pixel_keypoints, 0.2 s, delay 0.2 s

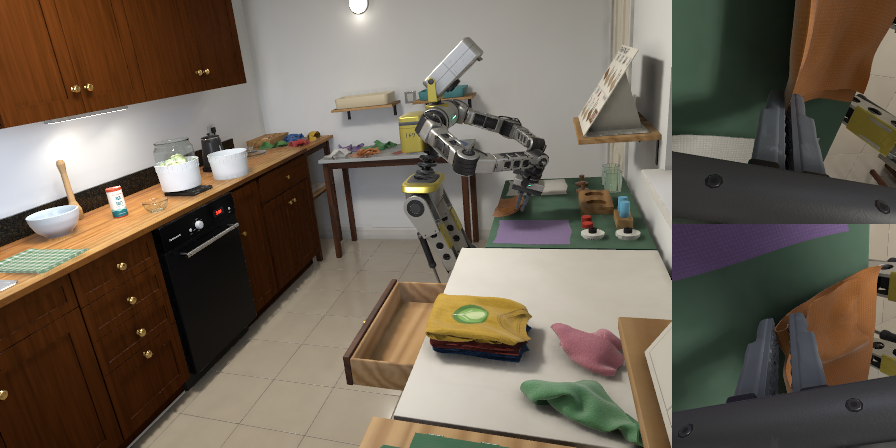R 733 -67 2015, -15 86 49, -92 -30 26, 10. L 811 -145 2216, -15 90 41, -92 -28 27, 2. Base. Camera 1501, -14 -94 -31

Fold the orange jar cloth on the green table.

R700436498690477498686475496 L698414497687451496689452498
